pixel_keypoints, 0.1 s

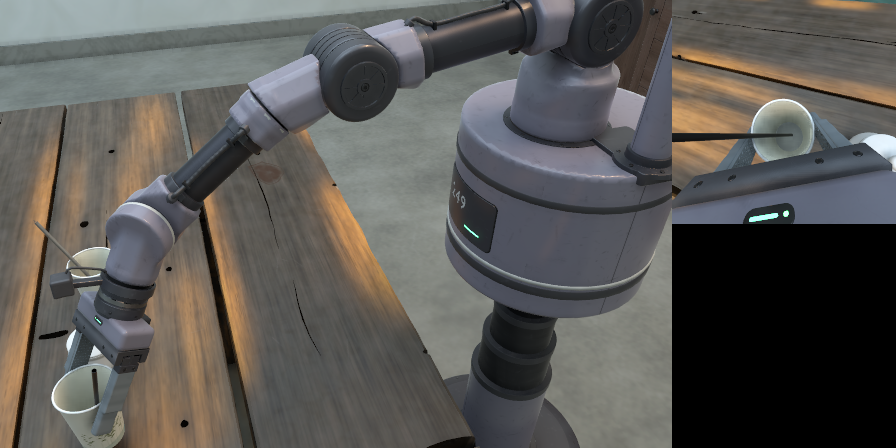R -334 242 805, -37 91 18, -72 -40 57, 79. Camera 1517, 0 -81 -59

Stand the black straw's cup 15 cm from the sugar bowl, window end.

R277665512268812513234751509
